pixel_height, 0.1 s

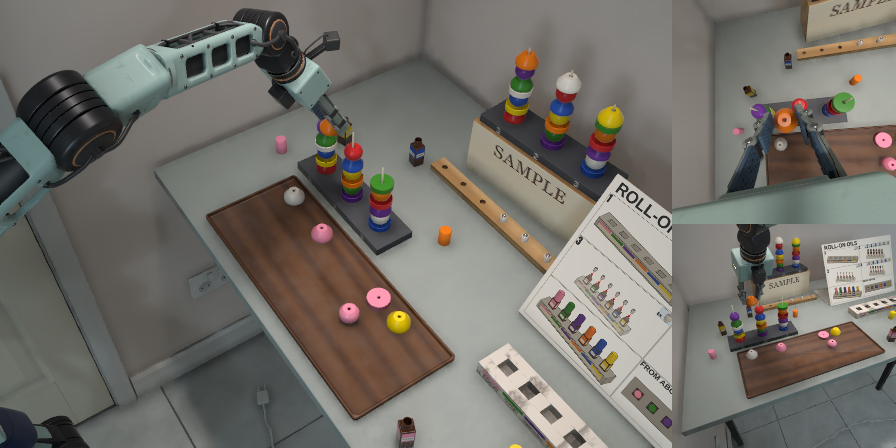R -14 876 1037, 37 87 33, 67 0 -74, 39. Camera 1091, 0 75 66, 100 1 0

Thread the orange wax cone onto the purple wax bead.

R327098228501498499498
